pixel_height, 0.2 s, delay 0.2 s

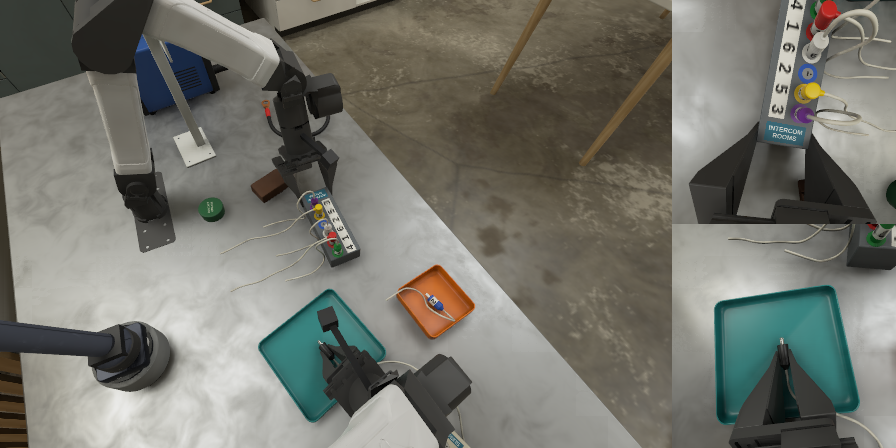R -19 587 120, -35 83 44, 74 -5 67, 13. L -48 577 424, 14 92 -35, -92 -1 -40, 60. Camera 606, -1 85 53, 100 1 0

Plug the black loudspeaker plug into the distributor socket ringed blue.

R329343043501496492490 L315195028500500500490
